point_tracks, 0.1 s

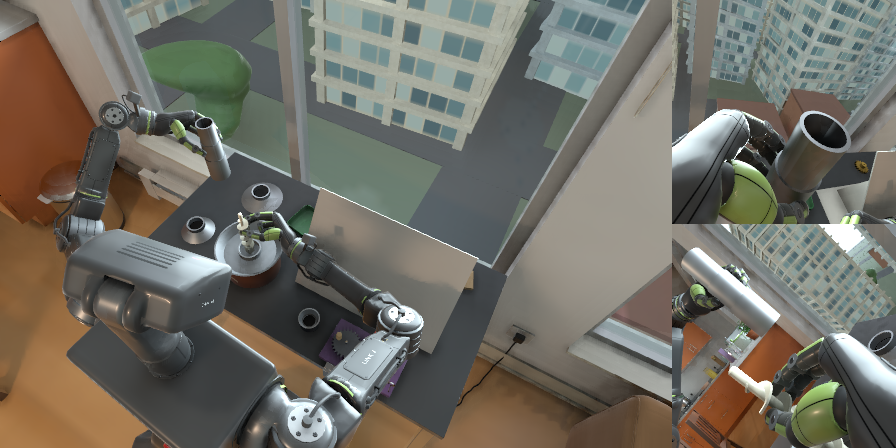R -236 7 1136, -100 1 -3, -2 -86 51, 8, tips 15 33 125, 24 57 126, 6 53 126, -10 42 58, -21 40 53. L -320 -201 1103, 72 67 19, -50 69 -52, 43, tips 15 -17 124, 20 -76 125, 4 -75 125, -13 -69 121, -28 -71 109. Base. Camera 1111, 1 -59 -81
0: (290.7, 225.3, 1.139)
1: (244.1, 230.4, 1.129)
2: (245.0, 221.3, 1.143)
3: (0.015, 0.033, 0.125)
4: (0.024, 0.057, 0.126)
5: (0.006, 0.053, 0.126)
6: (-0.010, 0.042, 0.058)
7: (-0.021, 0.040, 0.053)
10: (170.9, 109.6, 1.079)
11: (200.3, 151.1, 1.086)
12: (216.6, 136.2, 1.119)
13: (0.015, -0.017, 0.124)
14: (0.020, -0.076, 0.125)
15: (0.004, -0.075, 0.125)
16: (-0.013, -0.069, 0.121)
17: (-0.028, -0.071, 0.109)
base: (0.000, 0.000, 0.000)

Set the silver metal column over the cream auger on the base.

0: (291.4, 225.9, 1.138)
1: (244.7, 231.2, 1.127)
2: (245.9, 220.3, 1.144)
3: (0.015, 0.029, 0.125)
4: (0.024, 0.061, 0.126)
5: (0.006, 0.056, 0.126)
10: (170.9, 109.5, 1.079)
11: (202.3, 149.2, 1.090)
12: (214.7, 137.8, 1.115)
13: (0.016, -0.031, 0.122)
14: (0.021, -0.068, 0.124)
15: (0.005, -0.069, 0.123)
16: (-0.013, -0.068, 0.121)
